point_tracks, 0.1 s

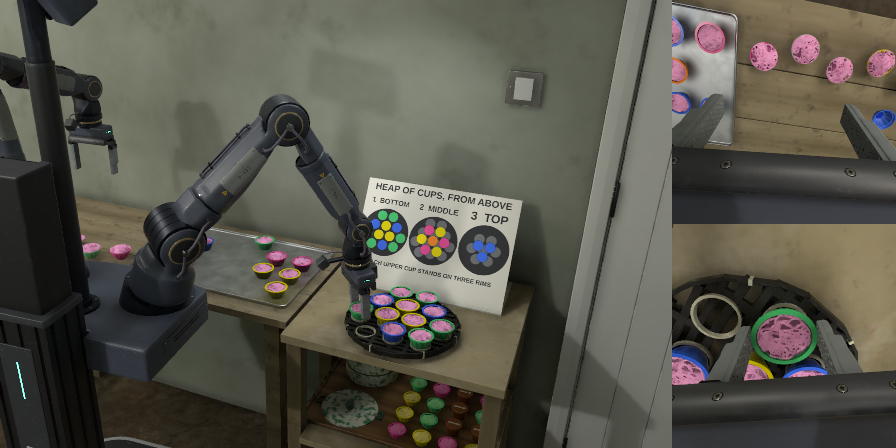R 60 205 1628, 6 90 43, -36 -39 85, 59. L -672 -160 1839, -2 91 40, -95 -14 27, 110. Base. Camera 1644, 2 -91 -41
0: (356.7, 263.7, 1.576)
1: (365.4, 314.0, 1.594)
2: (353.0, 298.3, 1.662)
10: (89.0, 124.1, 1.791)
11: (74.9, 163.3, 1.857)
12: (114.7, 168.7, 1.822)
base: (0.000, 0.000, 0.000)

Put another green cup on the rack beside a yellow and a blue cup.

0: (356.6, 263.6, 1.576)
1: (366.3, 315.0, 1.590)
2: (352.2, 297.1, 1.666)
10: (88.9, 124.1, 1.791)
11: (74.9, 163.3, 1.857)
12: (114.7, 168.6, 1.822)
